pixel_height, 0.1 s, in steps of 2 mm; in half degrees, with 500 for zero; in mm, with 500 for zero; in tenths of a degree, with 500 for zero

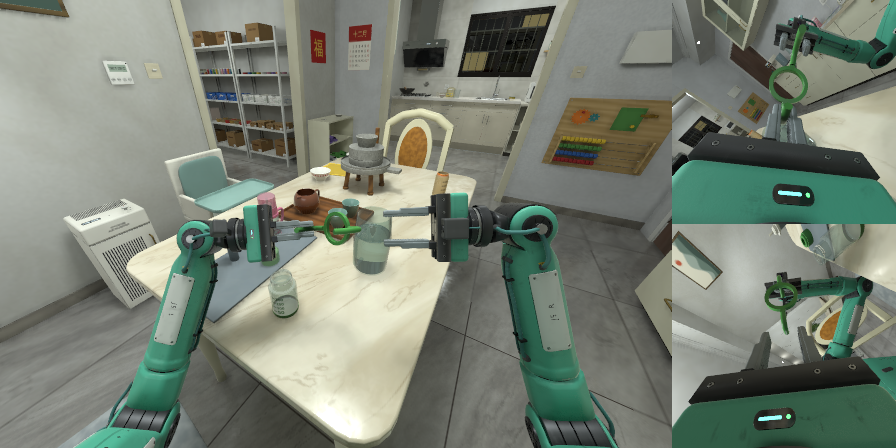R 95 227 358, -99 10 10, 4 88 -47, 40. L -58 268 421, 99 -3 11, 8 86 -50, 10. Base. Camera 1264, 0 52 85, 100 0 0

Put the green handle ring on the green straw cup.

R383227518500498500500 L307228498500500500490
